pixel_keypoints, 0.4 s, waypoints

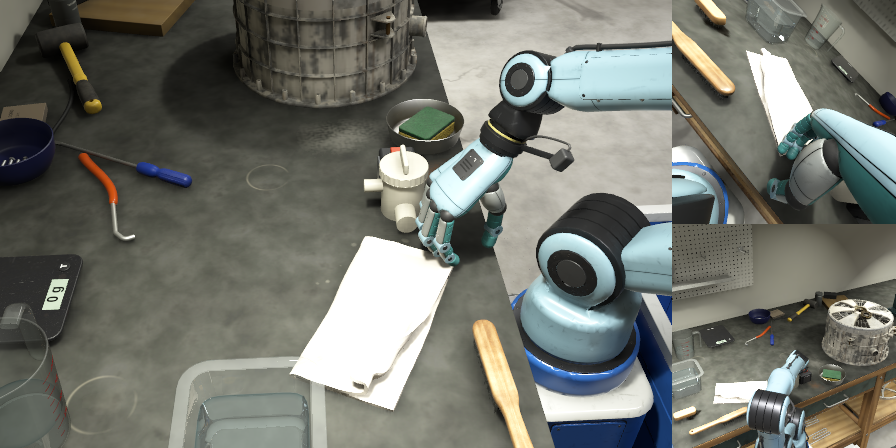R 198 32 1115, 17 71 68, -92 36 -14, 42, tips 18 26 148, 25 86 149, 4 86 149, -15 86 145, -33 88 130. Camera 781, -1 -76 -65

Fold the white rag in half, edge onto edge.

R623413465650496466607519467t500500500i500500501m500500501r500500500l501499500
